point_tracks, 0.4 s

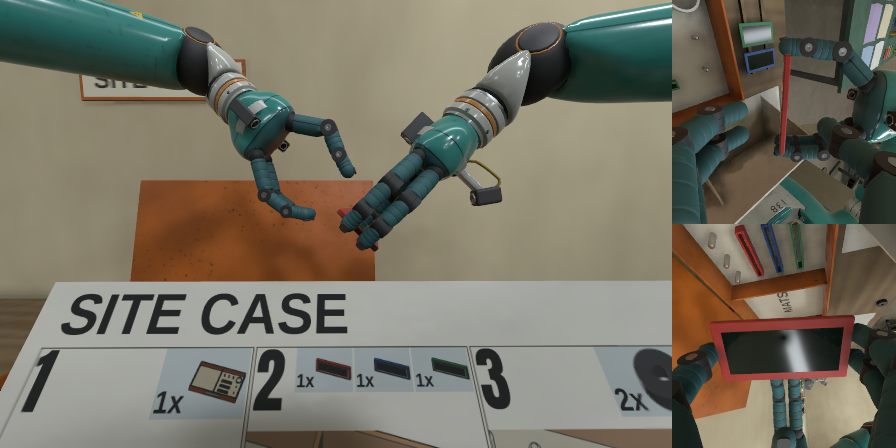R 35 -1 279, -70 69 17, -17 8 -98, 105, tips 0 -62 146, 12 60 147, -12 60 147. L -15 -44 287, 70 71 -6, 69 -70 -16, 57, tips 0 37 146, 12 -38 147, -12 -38 147. Base. Head 0 5. Camera 306, 0 -100 -9
0: (440.8, 148.7, 0.258)
1: (365.7, 218.8, 0.340)
2: (361.3, 226.5, 0.217)
3: (0.000, -0.062, 0.146)
4: (0.012, 0.060, 0.147)
5: (-0.012, 0.060, 0.147)
10: (257.5, 122.5, 0.293)
11: (344.2, 165.0, 0.280)
12: (302.2, 209.6, 0.293)
13: (0.000, 0.037, 0.146)
14: (0.012, -0.038, 0.147)
15: (-0.012, -0.038, 0.147)
base: (0.000, 0.000, 0.000)
head: (0.002, 0.088)

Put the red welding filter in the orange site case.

0: (440.9, 148.6, 0.258)
1: (365.6, 219.1, 0.333)
2: (361.8, 225.7, 0.225)
3: (0.000, -0.052, 0.147)
4: (0.012, 0.052, 0.148)
5: (-0.012, 0.052, 0.148)
10: (259.5, 125.2, 0.293)
11: (342.7, 171.9, 0.281)
12: (307.8, 208.7, 0.292)
13: (0.000, 0.027, 0.144)
14: (0.012, -0.030, 0.146)
15: (-0.012, -0.030, 0.146)
head: (0.002, 0.090)
